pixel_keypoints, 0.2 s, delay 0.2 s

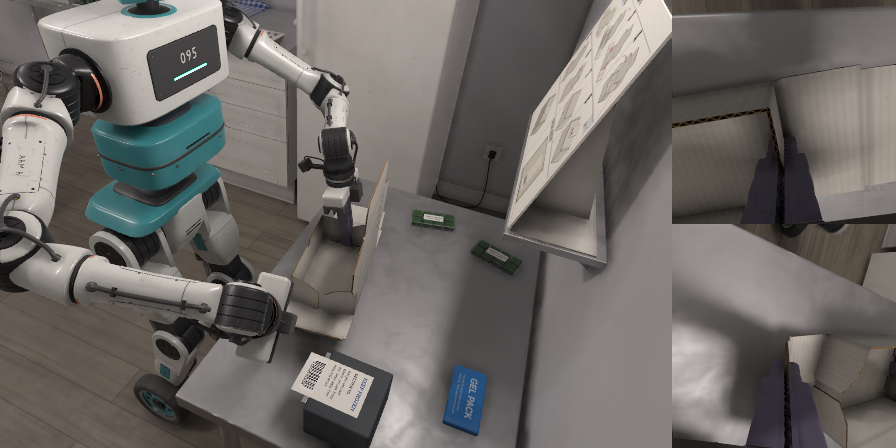R -93 185 831, 11 29 95, 26 -93 25, 2. L 29 37 1090, 12 80 59, 30 -60 74, 3. Base. Camera 741, 5 -77 -64

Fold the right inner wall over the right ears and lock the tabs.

R463509582460587521464578530 L506468510512525507509531512 B500500500
